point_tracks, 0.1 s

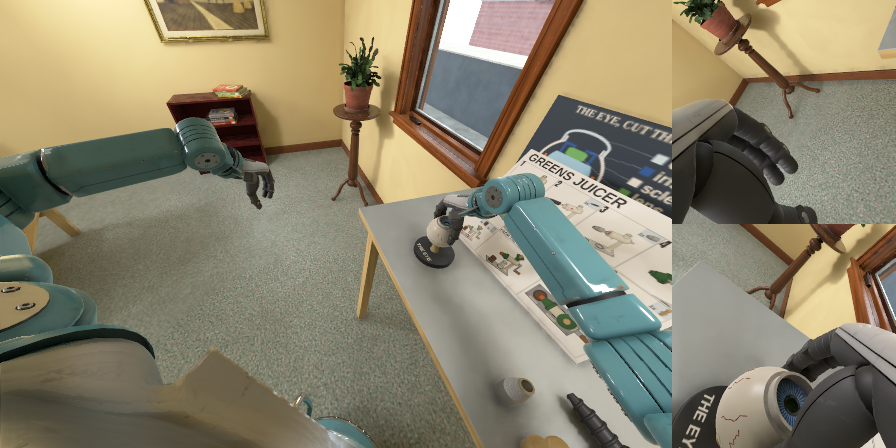R 297 12 613, 0 71 70, -2 -70 71, 74, tips 15 3 125, 21 92 125, 4 92 125. L -195 -67 600, 0 71 70, -29 67 -68, 32, tips 15 -23 125, 21 -70 125, 4 -70 125. Base. Camera 544, 0 -72 -70
0: (461.1, 191.9, 0.529)
1: (450.4, 240.4, 0.579)
2: (437.9, 215.9, 0.646)
3: (0.015, 0.003, 0.125)
4: (0.021, 0.092, 0.125)
5: (0.004, 0.092, 0.125)
10: (250.8, 156.7, 0.516)
11: (257.4, 203.8, 0.583)
12: (267.1, 192.3, 0.618)
13: (0.015, -0.023, 0.125)
14: (0.021, -0.070, 0.125)
15: (0.004, -0.070, 0.125)
base: (0.000, 0.000, 0.000)

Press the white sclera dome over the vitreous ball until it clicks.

0: (459.9, 194.3, 0.533)
1: (448.3, 240.0, 0.589)
2: (438.0, 219.4, 0.646)
3: (0.017, 0.047, 0.118)
4: (0.020, 0.060, 0.122)
5: (0.005, 0.079, 0.124)
10: (250.8, 156.8, 0.516)
11: (257.4, 203.8, 0.583)
12: (267.2, 192.4, 0.618)
14: (0.021, -0.069, 0.125)
